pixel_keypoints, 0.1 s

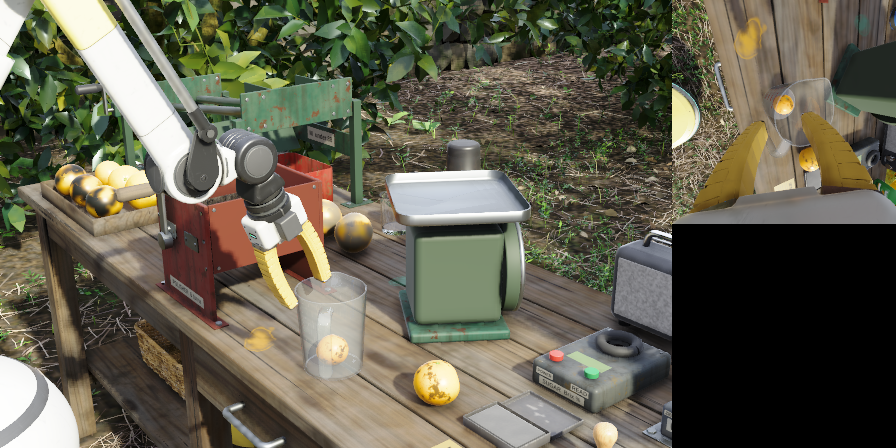R -48 106 1389, 32 79 53, 72 -56 41, 53. Camera 1545, -3 -94 -34

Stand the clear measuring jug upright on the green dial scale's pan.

R444534507455637507485600506
